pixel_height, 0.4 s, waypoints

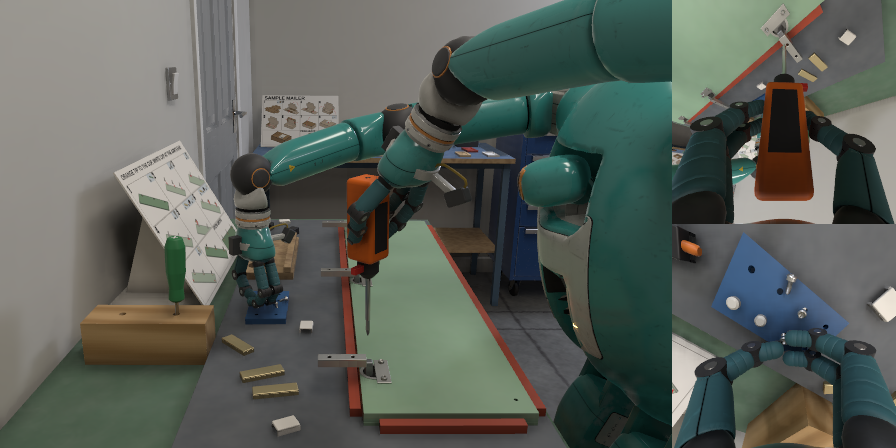R -142 422 963, -1 100 0, 66 1 -75, 0, tips 0 -9 129, 12 9 131, -12 6 129. L 46 210 718, -40 85 35, -66 1 -75, 35, tips 0 27 145, 12 -26 146, -12 -26 145. Base. Camera 461, 0 27 96, 100 -1 0

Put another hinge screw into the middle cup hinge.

R254296050501500499500t500502499i500498499m500500500 L369227252500500500485t500469487i500526490m500525491 B500500500
